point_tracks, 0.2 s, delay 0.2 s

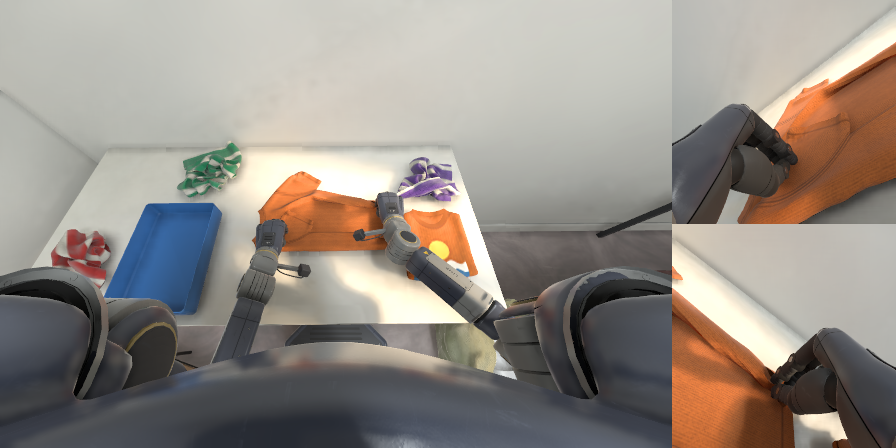R 144 -58 752, 0 0 100, -1 -100 0, 0, tips 15 41 125, 22 53 126, 4 50 126, -13 47 122, -28 49 109. L -163 26 700, -1 0 100, 1 100 0, 0, tips 10 -46 120, 21 -49 125, 2 -52 127, -13 -51 121, -27 -53 109. Base. Head 0 62. Camera 660, 0 -47 -88
0: (386.3, 202.6, 0.632)
1: (378.0, 208.9, 0.752)
2: (377.9, 202.9, 0.752)
3: (0.015, 0.041, 0.125)
4: (0.022, 0.053, 0.126)
5: (0.004, 0.050, 0.126)
6: (-0.013, 0.047, 0.122)
7: (-0.028, 0.049, 0.109)
10: (272.5, 232.9, 0.580)
11: (283.0, 234.4, 0.700)
12: (282.9, 228.0, 0.700)
13: (0.010, -0.046, 0.120)
14: (0.021, -0.049, 0.125)
15: (0.002, -0.052, 0.127)
16: (-0.013, -0.051, 0.121)
17: (-0.027, -0.053, 0.109)
base: (0.000, 0.000, 0.000)
head: (-0.001, 1.081)

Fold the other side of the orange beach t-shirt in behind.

0: (386.6, 200.7, 0.630)
1: (378.2, 208.0, 0.750)
2: (378.1, 202.0, 0.750)
3: (0.021, 0.079, 0.103)
4: (0.019, 0.028, 0.114)
5: (0.005, 0.039, 0.119)
7: (-0.028, 0.050, 0.109)
10: (271.7, 229.3, 0.576)
11: (282.4, 233.0, 0.695)
12: (282.4, 224.8, 0.696)
13: (0.009, -0.031, 0.122)
14: (0.022, -0.060, 0.127)
15: (0.001, -0.060, 0.128)
16: (-0.013, -0.060, 0.122)
17: (-0.028, -0.061, 0.110)
